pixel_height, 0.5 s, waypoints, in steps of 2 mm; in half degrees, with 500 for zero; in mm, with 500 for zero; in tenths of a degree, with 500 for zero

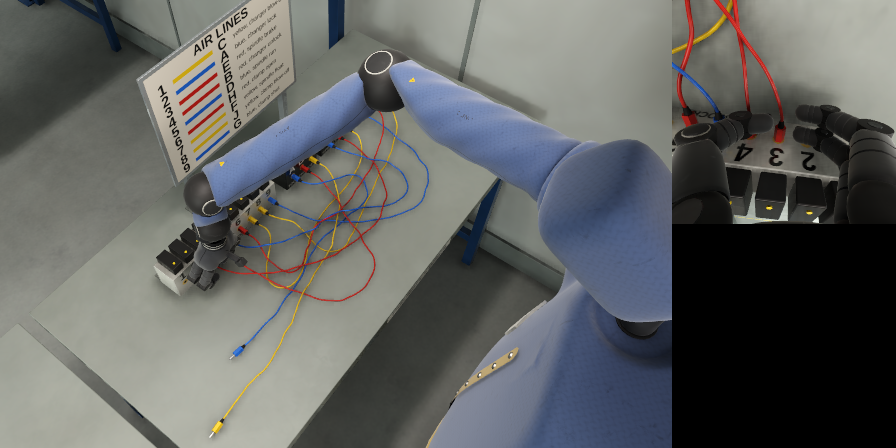R -303 1342 763, -14 98 15, -55 5 -84, 24, tips 0 -24 158, 15 22 160, -15 22 160. Base. Camera 2230, 0 83 56, 100 0 0

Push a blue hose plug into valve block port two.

R230276471497454495501t500500500i500500500m500500500 B500500500
